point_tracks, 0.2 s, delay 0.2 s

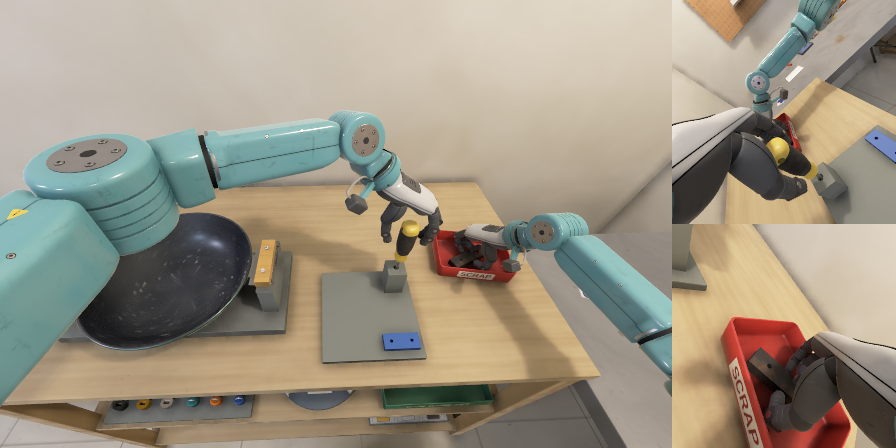R 333 88 690, 0 70 72, -46 -64 62, 19, tips 17 23 107, 17 70 108, 7 43 74. L 130 23 509, 1 70 72, -100 3 -2, 50, tips 15 -14 125, 24 -80 126, 6 -79 126. Base. Head -3 46. Camera 561, 0 -70 -72
0: (485.9, 224.7, 0.604)
1: (472.9, 263.3, 0.678)
2: (461.3, 252.3, 0.701)
3: (0.017, 0.023, 0.107)
4: (0.017, 0.070, 0.108)
5: (0.007, 0.043, 0.074)
10: (418.4, 183.9, 0.423)
11: (386.0, 236.0, 0.508)
12: (423.4, 234.9, 0.510)
13: (0.015, -0.014, 0.125)
14: (0.024, -0.080, 0.126)
15: (0.006, -0.079, 0.126)
base: (0.000, 0.000, 0.000)
head: (-0.051, 0.798)

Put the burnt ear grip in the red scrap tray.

0: (492.6, 212.4, 0.577)
1: (478.3, 253.9, 0.651)
2: (466.1, 242.8, 0.675)
4: (0.017, 0.071, 0.108)
10: (423.5, 166.0, 0.399)
11: (388.4, 223.9, 0.485)
12: (427.9, 222.7, 0.486)
